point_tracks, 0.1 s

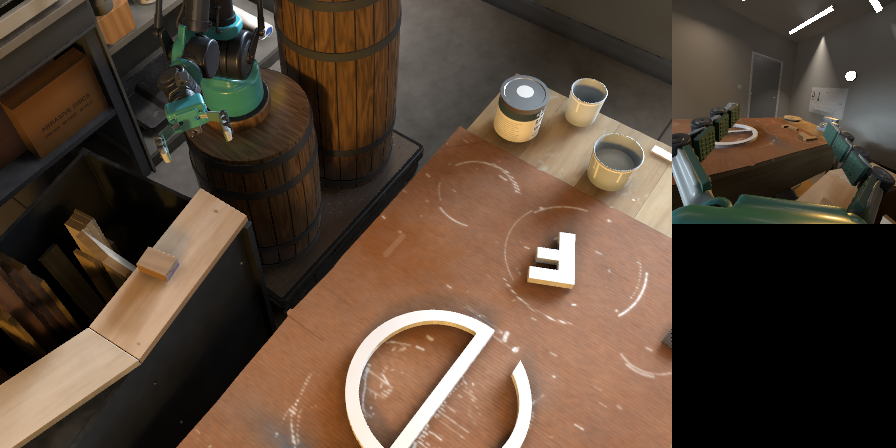R -276 -153 1402, 31 62 -73, -93 35 -10, 116. Camera 2203, -3 -56 -83
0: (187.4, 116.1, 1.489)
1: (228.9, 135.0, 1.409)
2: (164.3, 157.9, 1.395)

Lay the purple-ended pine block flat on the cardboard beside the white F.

0: (186.2, 124.8, 1.484)
1: (218.2, 152.3, 1.397)
2: (153.7, 168.1, 1.401)
